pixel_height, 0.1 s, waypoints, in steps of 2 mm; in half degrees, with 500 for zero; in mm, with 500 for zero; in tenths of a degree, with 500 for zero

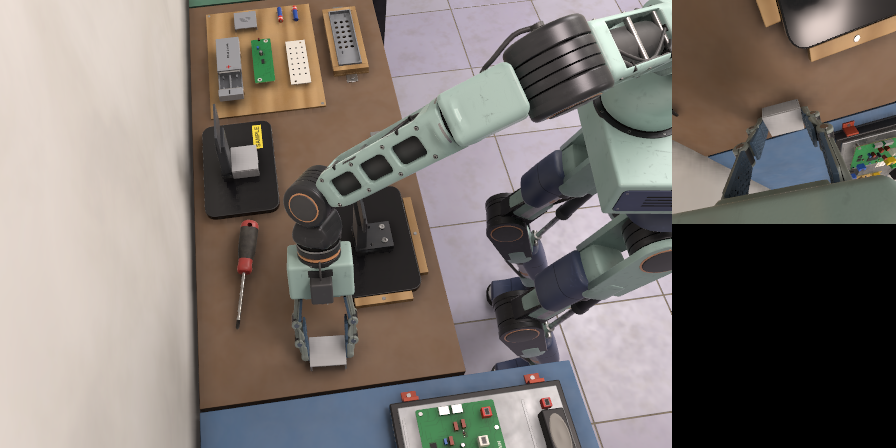R -34 980 376, 4 91 -42, 100 -1 7, 57. Base. Camera 1809, -2 85 52, 100 2 0

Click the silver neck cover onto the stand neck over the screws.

R326341419501500501490 B499500500
